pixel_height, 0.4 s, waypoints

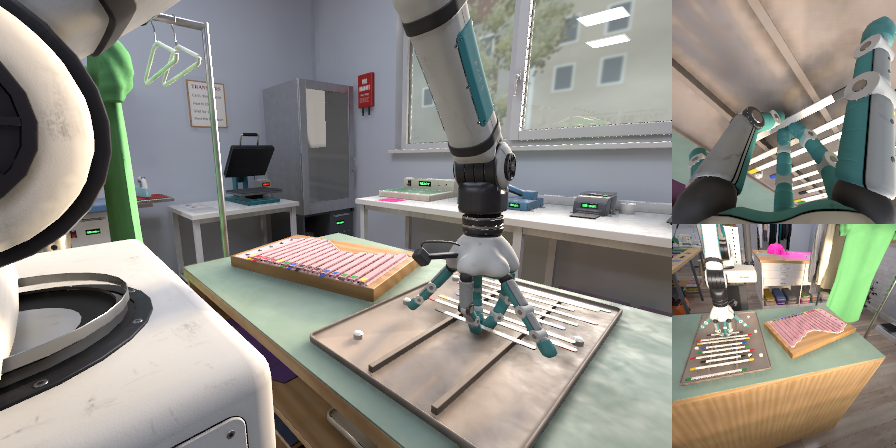R 231 276 500, 3 100 -4, 77 0 64, 9, tips 0 -13 147, 108 -35 134, 8 11 147, -7 10 147, -110 -36 132. Base. Camera 299, 0 21 98, 100 2 0

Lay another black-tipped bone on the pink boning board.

R478308046500498500491t500503498i501500499m499498499r502497498l505502503 B500500500
